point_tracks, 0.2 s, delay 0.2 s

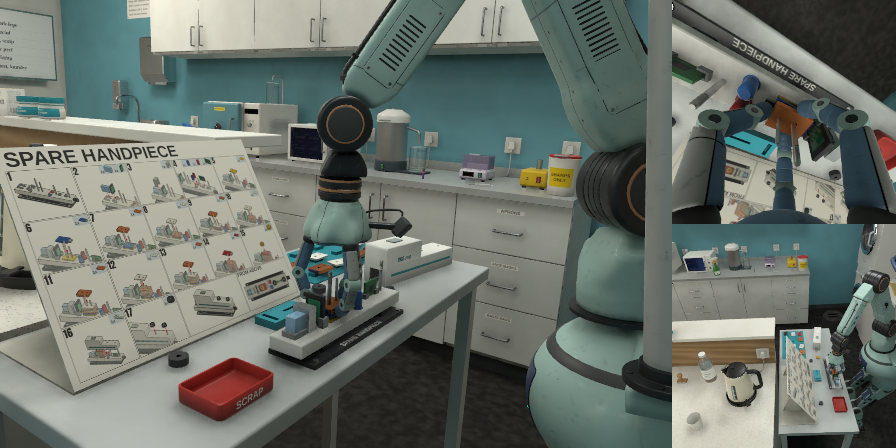R -4 110 763, -6 97 22, -56 15 -82, 31, tips 0 -22 146, 22 12 146, -20 12 147. Base. Camera 327, 4 -98 -22
0: (337.0, 218.0, 0.737)
1: (342.0, 294.7, 0.784)
2: (322.1, 304.2, 0.742)
3: (0.000, -0.022, 0.146)
4: (0.022, 0.012, 0.146)
5: (-0.020, 0.012, 0.147)
base: (0.000, 0.000, 0.000)

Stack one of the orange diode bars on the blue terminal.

0: (336.6, 218.2, 0.736)
1: (342.6, 294.5, 0.785)
2: (320.3, 305.1, 0.738)
3: (0.000, -0.026, 0.146)
4: (0.025, 0.013, 0.146)
5: (-0.022, 0.014, 0.147)
